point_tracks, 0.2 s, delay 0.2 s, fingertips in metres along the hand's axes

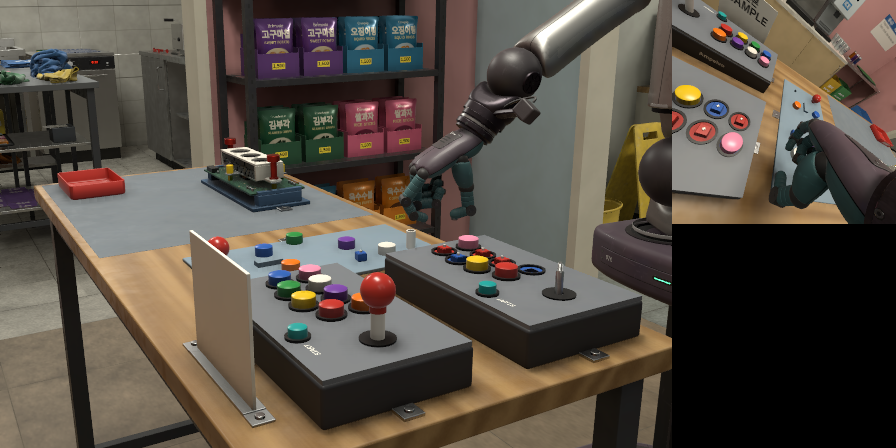R 148 -1 1108, 1 96 27, -97 7 -21, 19, tips 17 23 106, 17 71 108, 7 43 74, -10 40 66, -21 39 60. Camera 363, -1 -96 -28
0: (439.7, 140.0, 1.075)
1: (450.5, 221.5, 1.112)
2: (424.6, 223.4, 1.103)
3 thumb: (0.017, 0.023, 0.106)
4 index: (0.017, 0.071, 0.108)
5 middle: (0.007, 0.043, 0.074)
6 ring: (-0.010, 0.040, 0.066)
7 little: (-0.021, 0.039, 0.060)

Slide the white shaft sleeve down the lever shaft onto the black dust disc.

0: (411.1, 151.0, 1.147)
1: (422.8, 227.8, 1.180)
2: (397.2, 228.0, 1.180)
7 little: (-0.021, 0.039, 0.059)
